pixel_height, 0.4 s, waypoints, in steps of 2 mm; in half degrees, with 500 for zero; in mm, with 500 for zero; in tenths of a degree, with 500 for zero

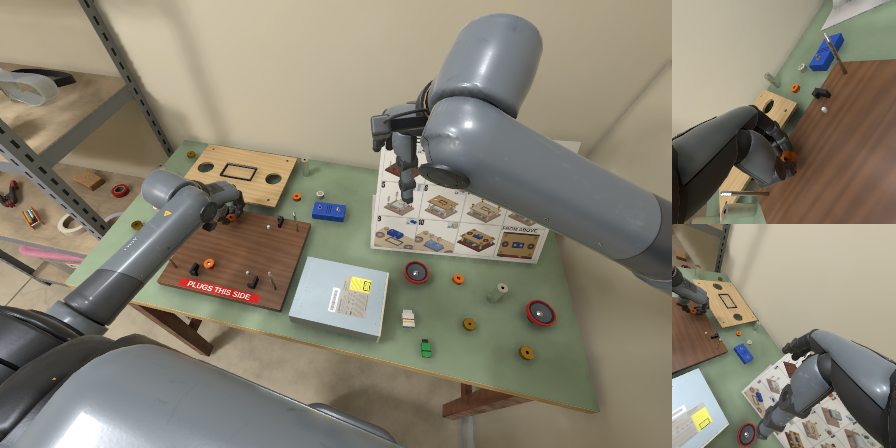R 93 324 355, 1 100 0, -19 1 98, 96, tips 17 -13 122, 29 106 123, 6 107 125, -18 107 121. L -274 615 488, -13 99 9, -54 0 -84, 14, tips 17 -30 123, 25 -60 124, 6 -61 125, -14 -42 57. Base. Camera 1493, 0 80 60, 100 0 0

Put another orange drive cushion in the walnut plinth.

R394166584t500500500i500500500m500500500r500500500 L232215434500500500486t501487496i500506498m500508497r500501500 B500500500
